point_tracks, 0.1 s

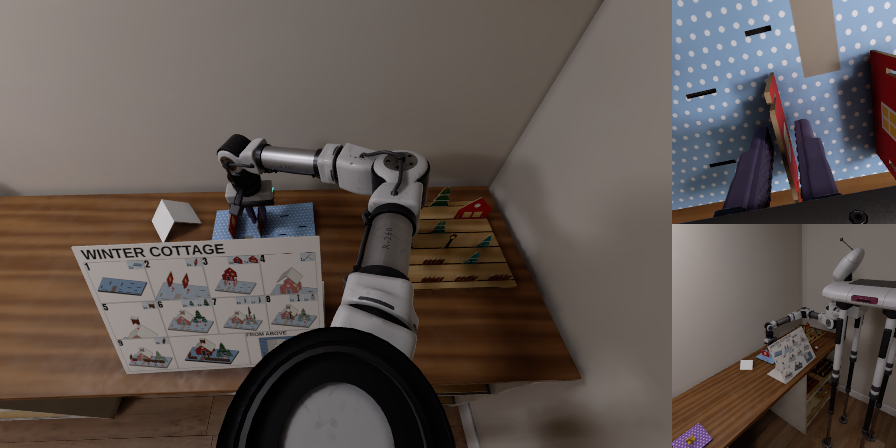R -216 -17 792, 0 61 79, -99 10 -8, 18. Base. Head 0 53. Camera 670, 0 -61 -80
0: (247.7, 186.6, 0.697)
1: (265.0, 216.3, 0.794)
2: (251.3, 217.6, 0.791)
base: (0.000, 0.000, 0.000)
head: (-0.001, 0.920)

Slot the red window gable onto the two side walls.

0: (246.0, 179.2, 0.677)
1: (263.9, 210.7, 0.774)
2: (249.8, 211.8, 0.771)
